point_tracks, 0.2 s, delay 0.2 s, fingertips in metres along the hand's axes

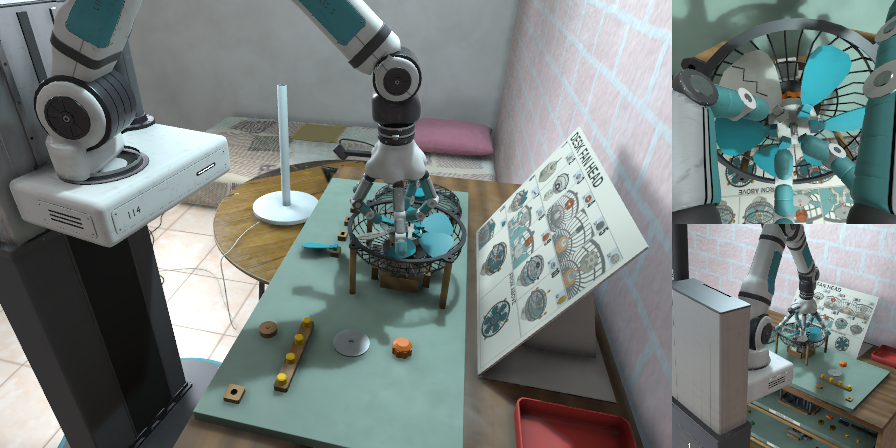R 106 -12 829, 6 84 54, 96 -20 20, 39, tips 0 -34 136, 109 -35 133, 14 19 133, -14 19 133, -109 -36 132. Base. Camera 567, 0 -85 -52
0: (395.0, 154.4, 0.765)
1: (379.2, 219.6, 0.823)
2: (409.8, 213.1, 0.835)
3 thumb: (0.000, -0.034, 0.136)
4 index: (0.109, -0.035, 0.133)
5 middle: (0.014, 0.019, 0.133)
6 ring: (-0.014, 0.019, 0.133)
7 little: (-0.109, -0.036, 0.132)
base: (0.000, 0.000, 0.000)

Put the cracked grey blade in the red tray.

0: (395.1, 154.4, 0.765)
1: (384.3, 218.6, 0.825)
2: (405.0, 214.3, 0.833)
3 thumb: (0.000, -0.022, 0.133)
4 index: (0.113, -0.037, 0.129)
5 middle: (0.009, 0.013, 0.132)
6 ring: (-0.009, 0.012, 0.132)
7 little: (-0.113, -0.037, 0.130)
